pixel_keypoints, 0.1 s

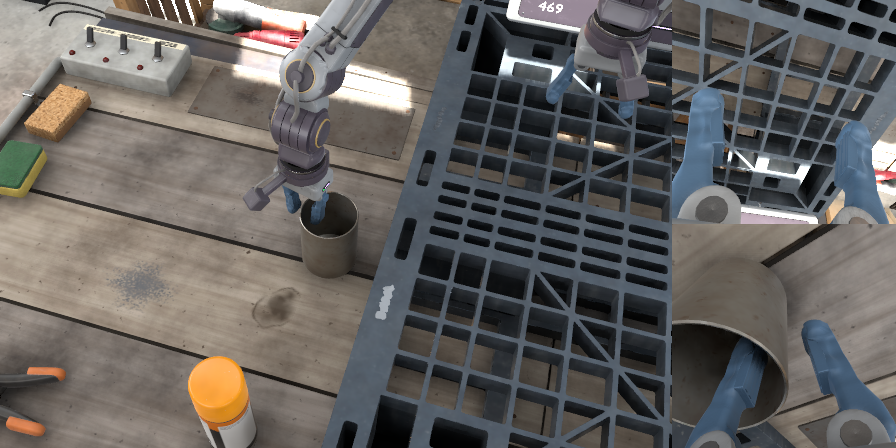R -45 -23 1040, 0 58 81, -85 -43 31, 24. L 312 -153 857, 0 58 81, -96 -24 16, 72. Base. Camera 926, 0 -58 -81

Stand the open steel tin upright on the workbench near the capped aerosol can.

R466399505481488504457469504 L784193500
